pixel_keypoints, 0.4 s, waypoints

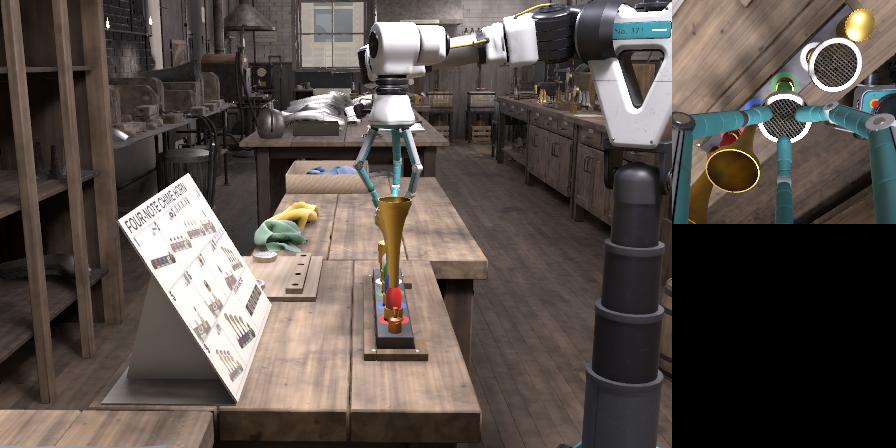R 103 -36 1381, 1 98 21, 97 -6 24, 27, tips 0 -20 198, 17 10 198, -18 10 198. Base. Camera 471, -1 -98 -22

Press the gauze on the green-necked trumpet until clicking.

R554383503532480499576476506t500480501i518510501m483510501 B500500500
